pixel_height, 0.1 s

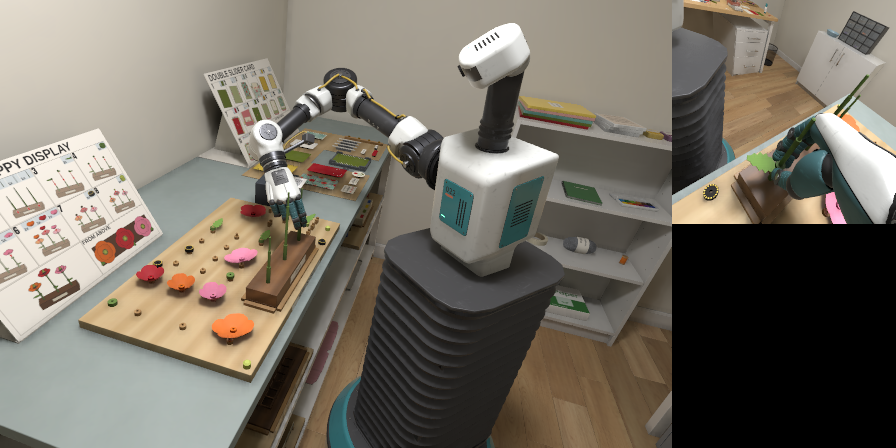R -35 504 897, 32 95 0, 25 -8 -96, 6, tips 15 37 124, 24 58 125, 6 58 125, -10 41 61, -21 40 55. Base. Camera 618, 6 49 87, 99 -11 0

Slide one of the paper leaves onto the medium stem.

R298220113500500500497t500501500i500499500m500499500r500500500l500500500
